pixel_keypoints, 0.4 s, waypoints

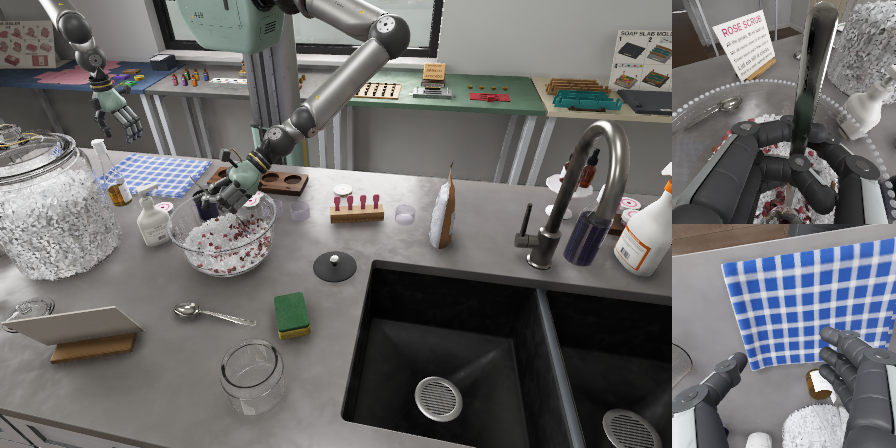R -691 -288 1277, 3 79 61, 97 14 -22, 78, tips 0 -50 145, 23 46 147, 0 46 147, -23 47 147. L -296 -32 942, -68 73 -10, -60 -48 64, 0, tips 0 26 141, 23 24 115, 0 22 80, -23 26 110. Base. Camera 1597, -3 -79 -62

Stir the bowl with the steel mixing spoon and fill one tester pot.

R271310500272363501299367499t500500500i500500500m500500500r500500500 L398451469352488467354494465t500499501i500504492m500497513r500504492 B500500500
